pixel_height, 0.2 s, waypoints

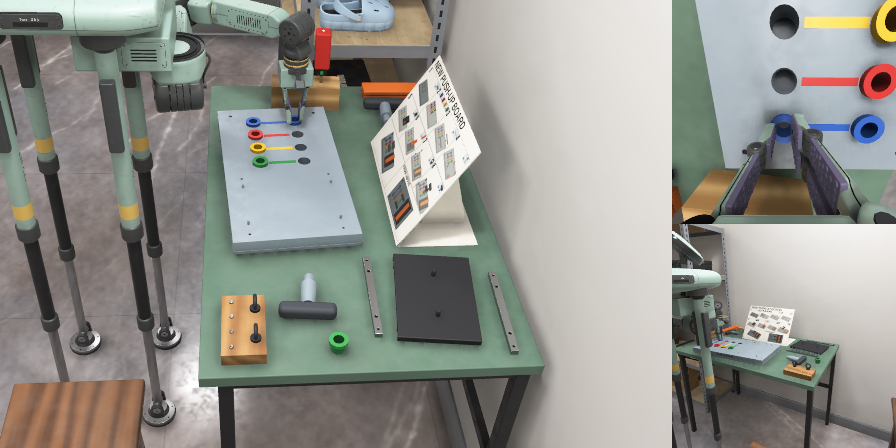R -40 1131 1799, 0 100 1, -98 1 -18, 20. Base. Camera 1197, 4 64 77, 100 -6 0

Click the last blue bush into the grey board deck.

R294117051500500500501
